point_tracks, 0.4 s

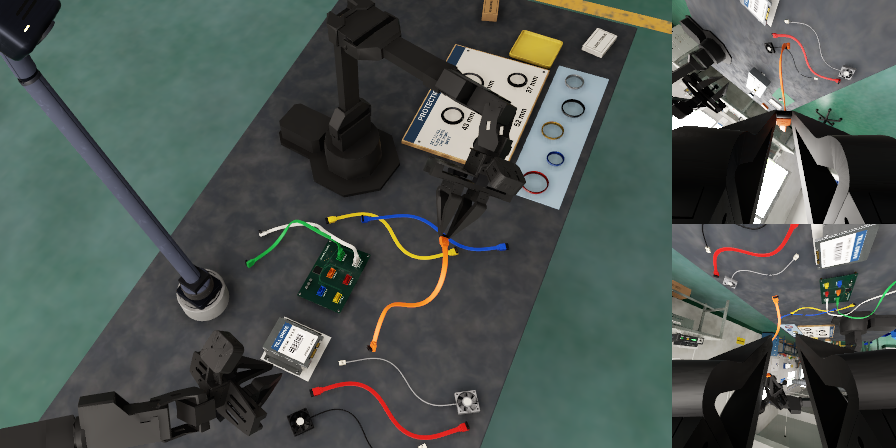R -101 233 1035, 68 -16 72, -68 -50 53, 21. L 179 11 1058, -36 91 22, 90 27 35, 13. Camera 1234, -7 -53 -85
0: (208.9, 397.3, 0.948)
1: (279.3, 379.1, 1.024)
2: (262.8, 362.8, 1.046)
10: (476.8, 160.6, 1.031)
11: (455.2, 232.5, 1.064)
12: (437.8, 227.0, 1.052)

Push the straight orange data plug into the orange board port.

0: (205.6, 356.8, 0.932)
1: (280.0, 336.6, 1.000)
2: (263.1, 332.6, 1.029)
10: (456.1, 181.8, 1.030)
11: (415.4, 246.3, 1.050)
12: (403.7, 237.4, 1.051)
